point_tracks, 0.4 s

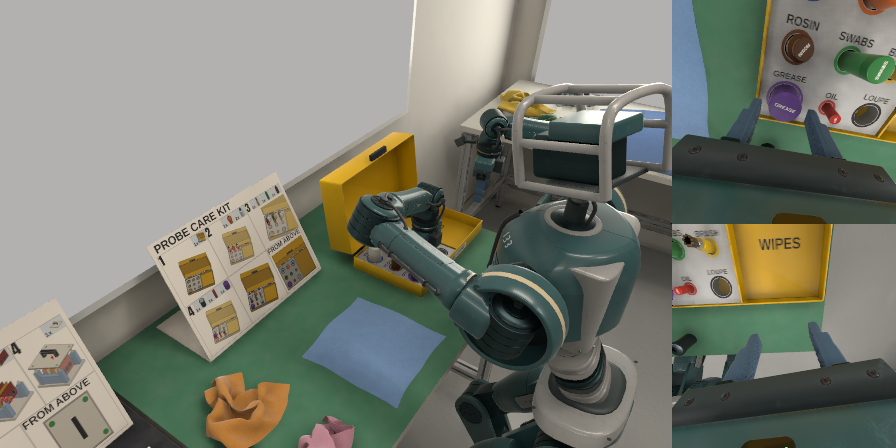R 408 -91 1516, -1 82 57, 42 -52 75, 61. L 221 105 1421, -1 83 56, 59 -45 67, 56. Base. Camera 1753, 0 -83 -56
0: (487.1, 152.7, 1.447)
1: (476.6, 197.7, 1.486)
2: (482.9, 184.2, 1.546)
10: (423.3, 225.5, 1.353)
11: (425.8, 255.9, 1.446)
12: (411.7, 270.3, 1.396)
base: (0.000, 0.000, 0.000)

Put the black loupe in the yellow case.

0: (487.1, 152.7, 1.448)
1: (476.6, 197.7, 1.486)
2: (482.9, 184.3, 1.546)
10: (425.0, 212.6, 1.332)
11: (427.4, 244.3, 1.425)
12: (413.1, 258.5, 1.375)
